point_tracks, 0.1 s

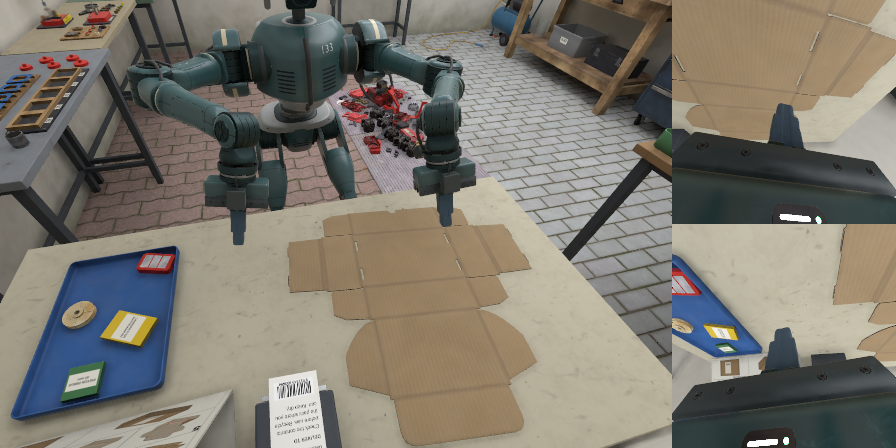R -194 28 643, -11 91 40, 98 3 21, 0. L 232 -10 684, 19 88 43, 98 -20 -3, 0. Base. Camera 618, 1 -68 -73
0: (237.0, 178.7, 0.595)
1: (232.5, 236.7, 0.640)
2: (243.0, 236.9, 0.645)
10: (441.9, 164.2, 0.633)
11: (449.2, 217.6, 0.684)
12: (439.9, 219.4, 0.685)
base: (0.000, 0.000, 0.000)

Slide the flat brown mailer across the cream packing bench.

0: (236.9, 178.6, 0.595)
1: (232.5, 236.7, 0.641)
2: (242.9, 236.9, 0.645)
10: (441.8, 164.2, 0.632)
11: (449.2, 217.6, 0.684)
12: (439.7, 219.5, 0.685)
base: (0.018, 0.030, -0.002)
